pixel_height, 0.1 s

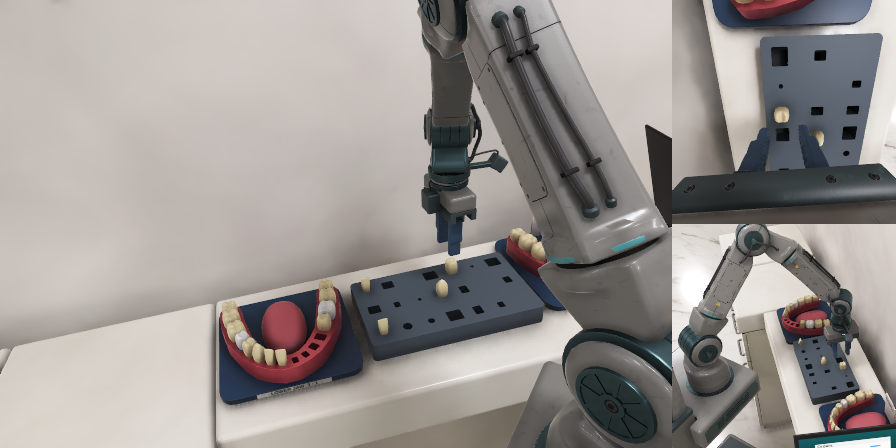R 148 520 757, 0 100 0, 26 0 -97, 35. Base. Camera 627, -6 52 85, 99 11 0

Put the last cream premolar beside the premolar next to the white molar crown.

R451240104501506499500 B500500500
